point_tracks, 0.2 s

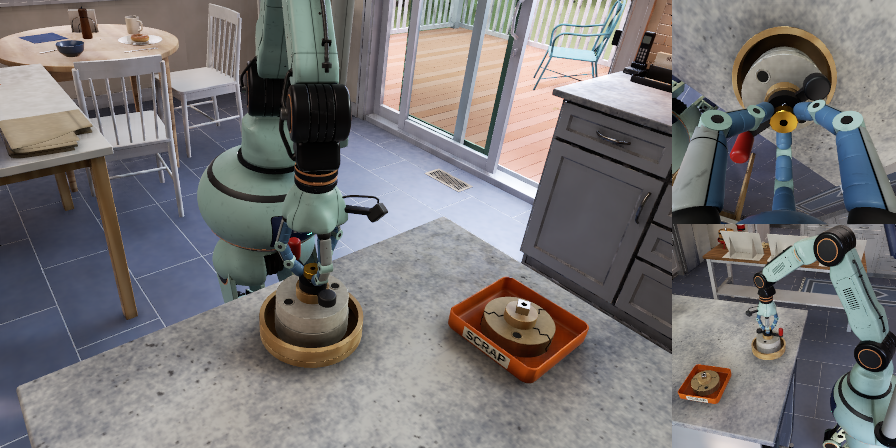R -36 69 796, -5 84 54, -62 40 -68, 24, tips 0 -20 146, 17 10 146, -17 10 147. Base. Camera 617, 5 -84 -53
0: (314.3, 200.8, 0.731)
1: (321.0, 261.6, 0.811)
2: (302.4, 274.7, 0.781)
3: (0.000, -0.020, 0.146)
4: (0.017, 0.010, 0.146)
5: (-0.017, 0.010, 0.147)
base: (0.000, 0.000, 0.000)

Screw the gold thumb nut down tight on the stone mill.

0: (314.4, 200.3, 0.731)
1: (320.9, 265.7, 0.801)
2: (303.4, 269.8, 0.790)
3: (0.000, -0.012, 0.142)
4: (0.006, 0.003, 0.140)
5: (-0.005, 0.003, 0.140)
